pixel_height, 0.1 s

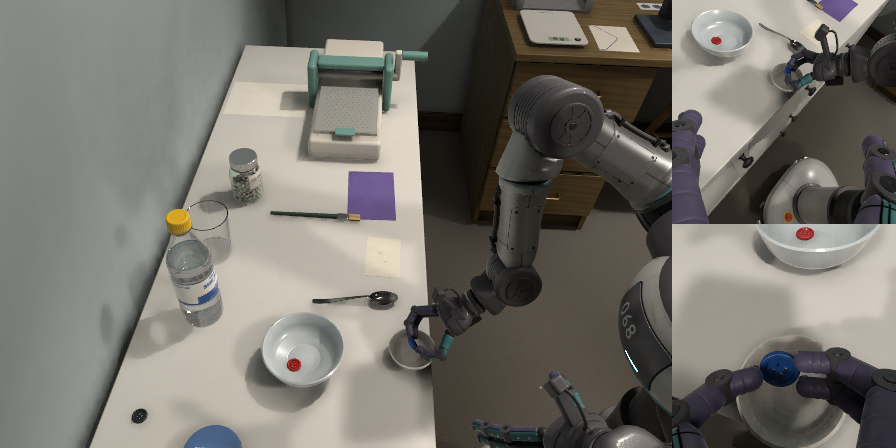R 115 684 431, -76 61 -22, -28 0 96, 15, tips 0 -16 85, 8 11 85, -8 11 85. L 189 515 253, -33 63 70, 84 -13 52, 83, tips 0 50 96, 8 -49 97, -8 -49 97. Camera 726, 1 71 70, 100 -1 0

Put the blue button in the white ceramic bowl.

R411342042500500501485t500505497i500496498m500496498 L520404211
